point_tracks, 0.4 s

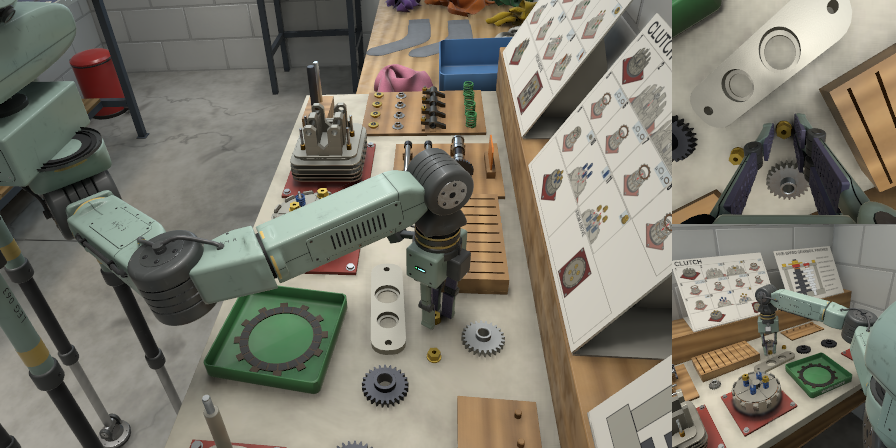R 156 137 897, 8 78 61, 64 -51 57, 25. Base. Camera 691, -9 -79 -61
0: (435.7, 252.4, 0.824)
1: (426.0, 318.5, 0.885)
2: (441.6, 301.3, 0.910)
base: (0.000, 0.000, 0.000)

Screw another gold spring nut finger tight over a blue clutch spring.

0: (435.8, 252.5, 0.824)
1: (430.4, 313.7, 0.892)
2: (437.3, 306.0, 0.903)
